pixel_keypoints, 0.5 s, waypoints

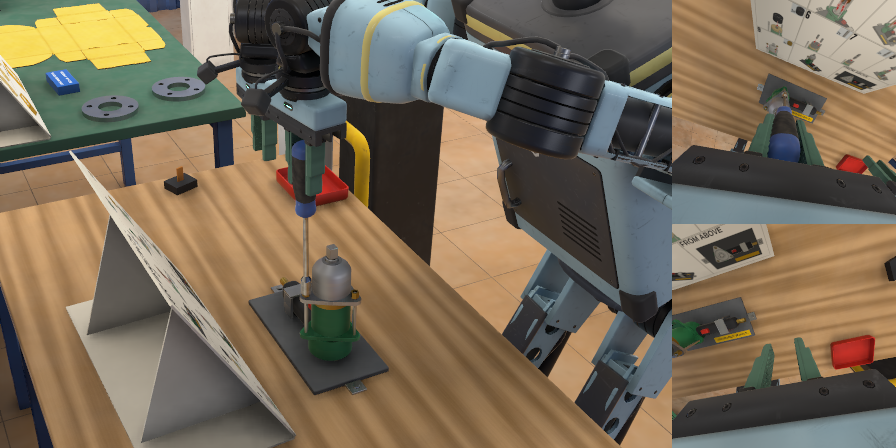R -114 -121 1434, -2 86 52, -44 -47 76, 30. L -40 -57 1156, -2 86 51, -59 -42 69, 29. Base. Camera 849, 2 -86 -51

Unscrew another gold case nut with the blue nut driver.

R426281501434395501422376501 L471302500463433484479432516
